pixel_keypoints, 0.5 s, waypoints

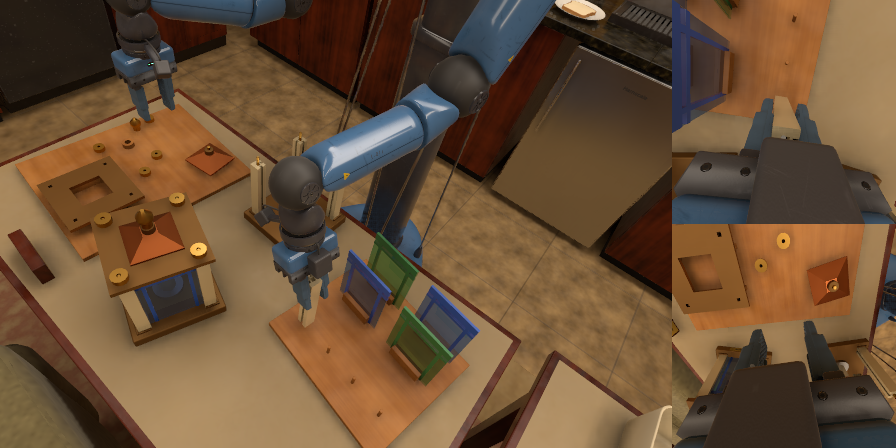R -360 -234 833, -13 62 77, 65 -53 54, 45. L -40 121 711, 7 80 60, -76 43 -48, 26. Base. Camera 765, 13 -62 -77

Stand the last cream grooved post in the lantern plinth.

R307241500 L482382446469487450482488425 B500500500
